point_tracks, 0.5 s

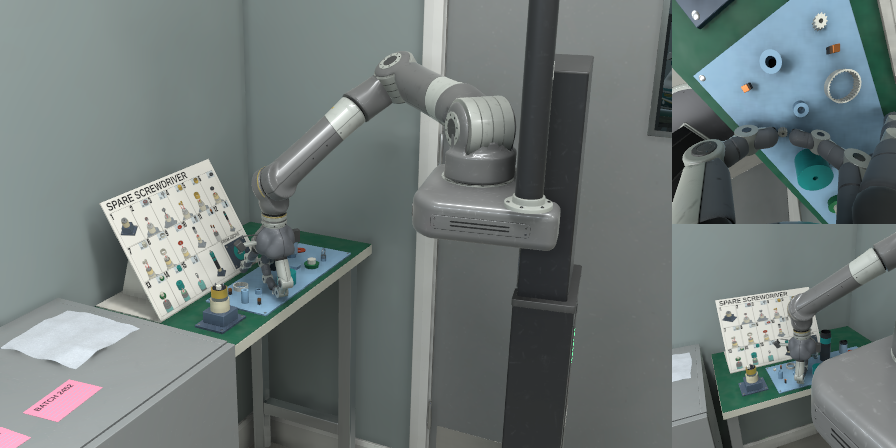R -150 162 2189, -2 93 38, -46 -35 82, 13, tips 0 -19 158, 30 125 157, 0 17 160, -30 124 157. Base. Camera 899, 0 -94 -34
0: (273.4, 244.4, 2.143)
1: (276.2, 292.2, 2.175)
2: (270.8, 286.8, 2.202)
3: (0.000, -0.019, 0.158)
4: (0.030, 0.125, 0.157)
5: (0.000, 0.017, 0.160)
6: (-0.030, 0.124, 0.157)
base: (0.000, 0.000, 0.000)

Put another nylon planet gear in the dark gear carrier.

0: (273.3, 244.5, 2.143)
1: (275.0, 291.2, 2.180)
2: (271.7, 287.9, 2.196)
3: (0.000, -0.013, 0.158)
5: (0.000, 0.009, 0.160)
6: (-0.030, 0.124, 0.158)
